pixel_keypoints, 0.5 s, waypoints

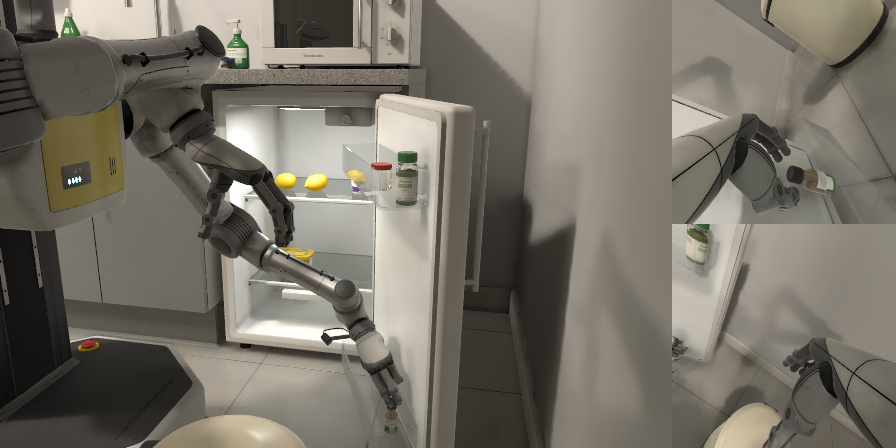R -133 12 829, 0 96 26, 97 6 -22, 104, tips 9 -10 133, 25 112 135, 7 113 135, -11 113 131. L 125 397 1303, 45 89 12, -15 -5 99, 45, tips 14 -20 134, 25 -81 136, 7 -81 136, -11 -43 71. Camera 909, 0 -96 -26

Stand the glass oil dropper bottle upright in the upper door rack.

R406389500370506500449514500 L531699504550759502557772507t501498500i500502499m500501499r500500501
